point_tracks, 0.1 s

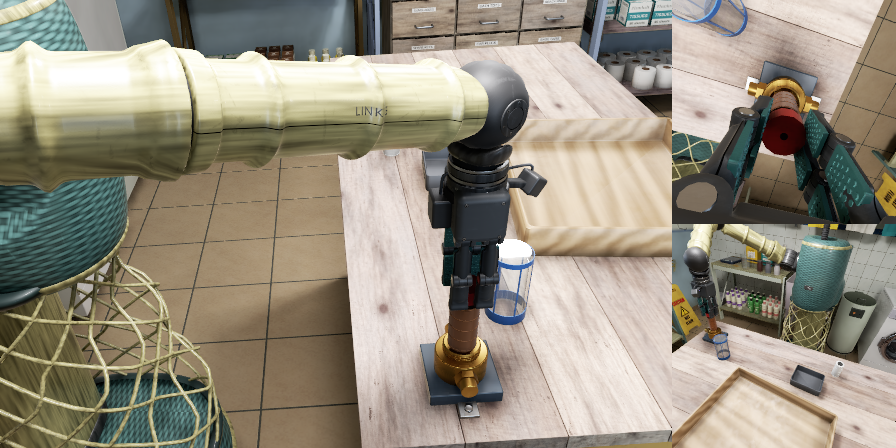R 158 72 740, 5 82 57, 4 56 -82, 33. Camera 1511, -5 -82 -57
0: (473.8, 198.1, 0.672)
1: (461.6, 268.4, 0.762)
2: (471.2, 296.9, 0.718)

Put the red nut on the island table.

0: (474.2, 194.7, 0.670)
1: (462.8, 268.2, 0.755)
2: (470.5, 291.0, 0.720)
